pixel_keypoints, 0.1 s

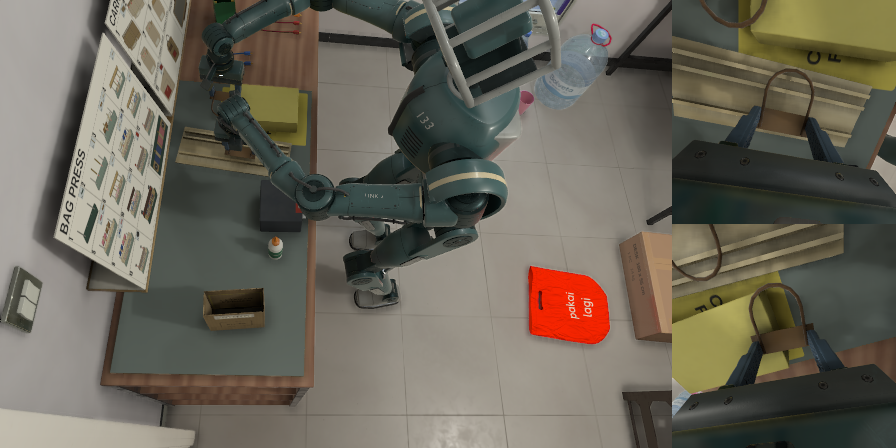R -315 -371 1414, -12 39 91, -99 -14 -7, 63. L -262 -210 1368, -11 26 96, 99 14 7, 63. Base. Camera 1259, 12 -39 -91

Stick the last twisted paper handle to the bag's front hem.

R385261500402307500375301500 L401355497419387497390380497 B500500500
